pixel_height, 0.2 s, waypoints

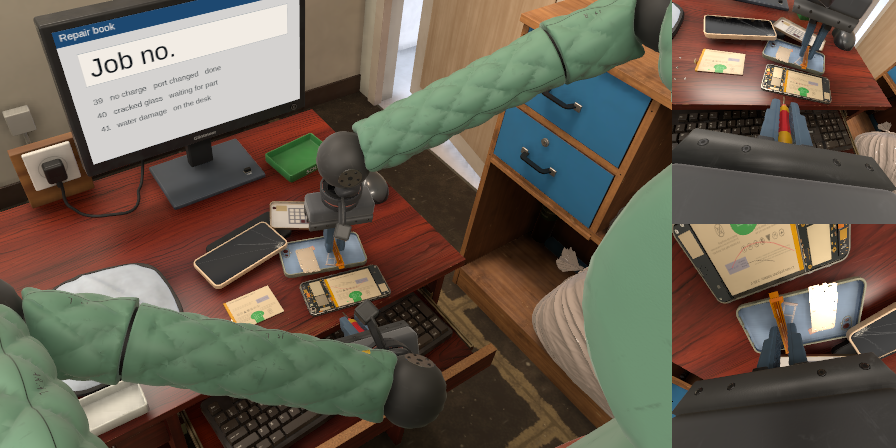R 30 803 743, -3 100 6, -97 -2 -26, 11. L 57 771 545, -30 49 82, 94 0 34, 13. Base. Camera 824, 3 71 70, 100 -4 0

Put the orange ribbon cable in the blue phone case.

R334243019500500500499 L352323054500500500487 B500500500
